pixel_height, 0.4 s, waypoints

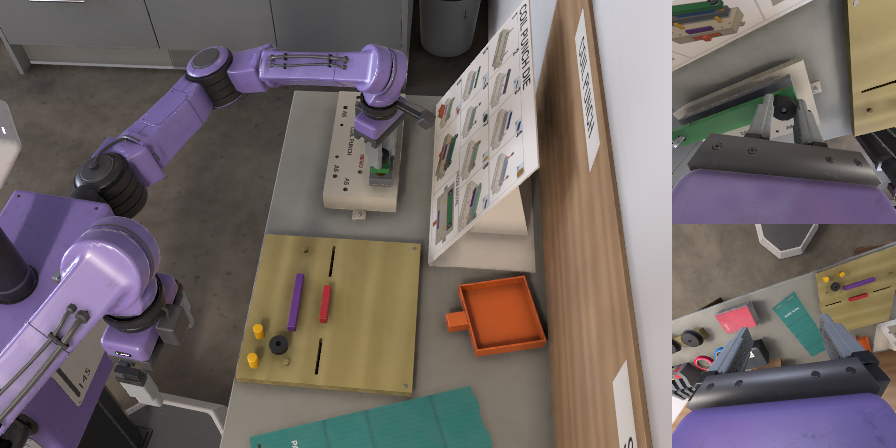R -250 794 389, 0 100 1, 23 -1 97, 94. L 26 1048 919, 0 100 0, -62 0 -78, 30. Base. Camera 1148, -5 81 59, 100 6 0

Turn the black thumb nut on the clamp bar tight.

R164355354499499501500 L380154100500501500511 B500500500
